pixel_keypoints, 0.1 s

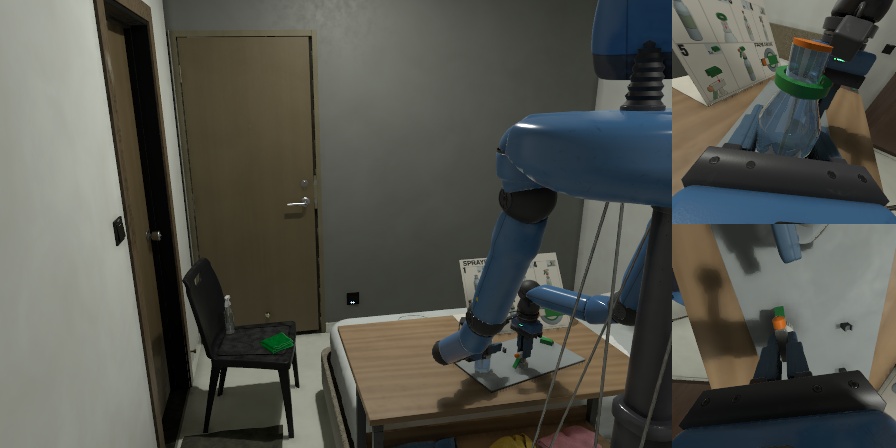R 638 435 1639, 2 97 26, -41 -23 88, 13. L 522 403 1637, 83 0 56, 55 21 -81, 57. Base. Camera 1735, -2 -96 -27

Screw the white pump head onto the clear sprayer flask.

R689642500688692503683687497 L628683500660682503644670497
